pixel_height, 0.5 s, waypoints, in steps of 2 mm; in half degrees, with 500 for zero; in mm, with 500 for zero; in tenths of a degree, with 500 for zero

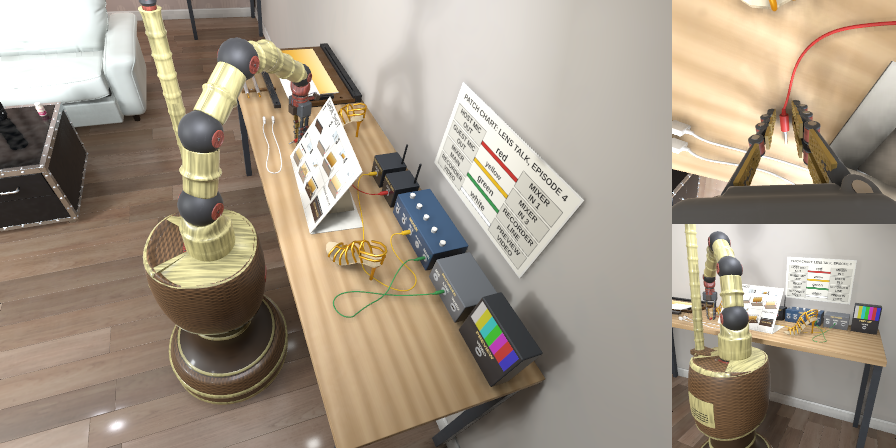R -77 974 1338, 0 100 0, 65 0 -76, 26. Base. Camera 1854, 6 75 66, 100 -8 0

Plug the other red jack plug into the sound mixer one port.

R299136440500500500474 B500500500
